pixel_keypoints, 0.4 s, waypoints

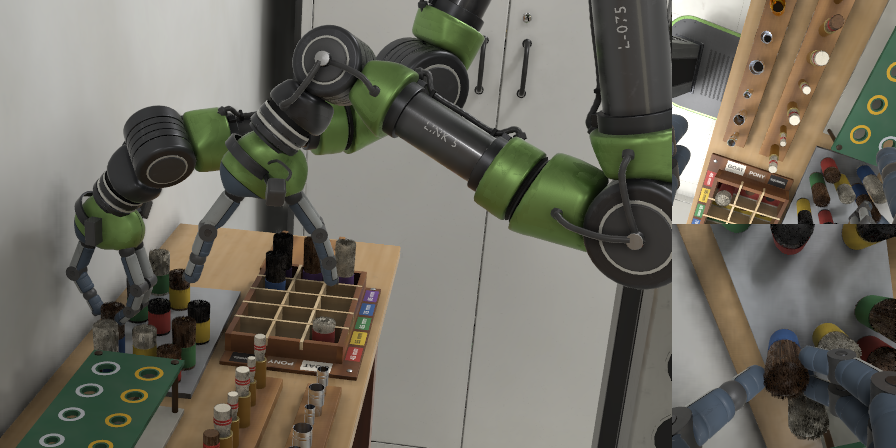R -287 106 1339, -5 93 35, 95 16 -29, 22, tips 0 -20 145, 12 19 146, -12 19 146. L -80 49 1134, -5 93 36, -99 0 -14, 126, tips 0 75 145, 12 -74 147, -12 -74 147. Base. Camera 675, 5 -93 -36

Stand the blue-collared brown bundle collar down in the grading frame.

R303419504294550502313555505t500507498i500496499m500493498 L429408501358566500492564501 B500500500
